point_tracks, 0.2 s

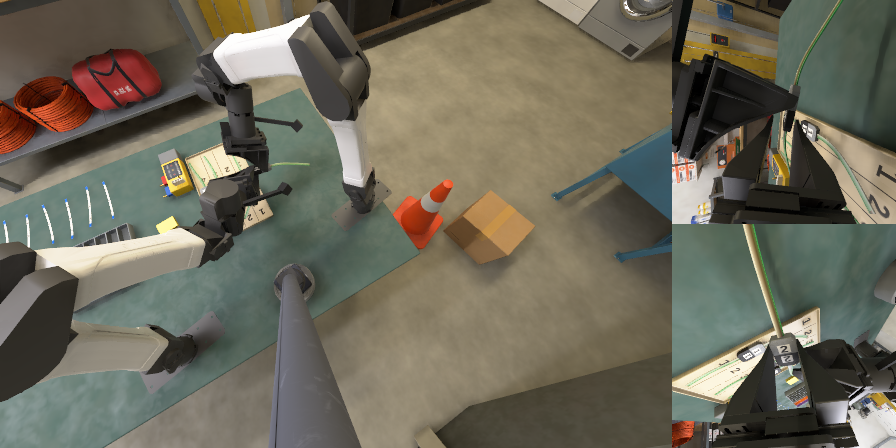R -200 -165 627, -15 73 67, 41 66 -62, 31. L -224 -140 613, -18 -74 65, 7 65 76, 27. Camera 619, 0 -36 -93
0: (260.3, 119.7, 0.546)
1: (261.6, 159.6, 0.643)
2: (265.5, 168.8, 0.611)
10: (250.5, 201.3, 0.535)
11: (256.2, 178.6, 0.631)
12: (250.2, 164.3, 0.595)

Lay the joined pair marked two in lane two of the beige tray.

0: (259.5, 120.1, 0.545)
1: (261.3, 160.4, 0.640)
2: (263.8, 168.0, 0.614)
10: (247.2, 206.0, 0.517)
11: (253.6, 182.0, 0.613)
12: (247.0, 166.9, 0.576)
